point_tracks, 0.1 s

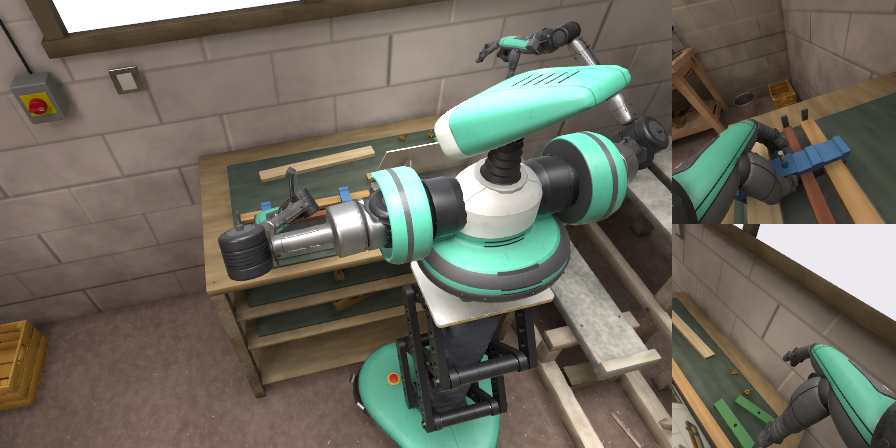R 468 -453 1404, -26 56 79, -59 -74 33, 96, tips 15 -12 123, 24 105 124, 6 106 125, -10 40 66, -21 39 60. L -197 5 1413, -7 27 96, 97 -21 12, 26, tips 15 -26 124, 24 -67 126, 7 -67 125, -10 -43 56, -22 -42 51. Base. Camera 1141, -4 -65 -76
0: (516.1, 34.6, 1.310)
1: (507.1, 82.6, 1.385)
2: (479.8, 57.7, 1.423)
3: (0.015, -0.012, 0.123)
4: (0.024, 0.105, 0.124)
5: (0.006, 0.106, 0.125)
6: (-0.010, 0.040, 0.066)
7: (-0.021, 0.039, 0.060)
10: (265.8, 213.1, 1.298)
11: (276.3, 223.1, 1.416)
12: (261.2, 226.3, 1.410)
13: (0.015, -0.026, 0.124)
14: (0.024, -0.067, 0.126)
15: (0.007, -0.067, 0.125)
16: (-0.010, -0.043, 0.056)
17: (-0.022, -0.042, 0.051)
base: (0.000, 0.000, 0.000)

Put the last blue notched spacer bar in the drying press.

0: (516.0, 34.5, 1.310)
1: (507.0, 82.5, 1.385)
2: (479.7, 57.7, 1.423)
4: (0.023, 0.106, 0.124)
10: (265.8, 213.3, 1.299)
11: (276.7, 223.2, 1.417)
12: (260.9, 226.6, 1.411)
14: (0.024, -0.069, 0.125)
15: (0.007, -0.069, 0.125)
16: (-0.010, -0.044, 0.055)
17: (-0.021, -0.042, 0.051)
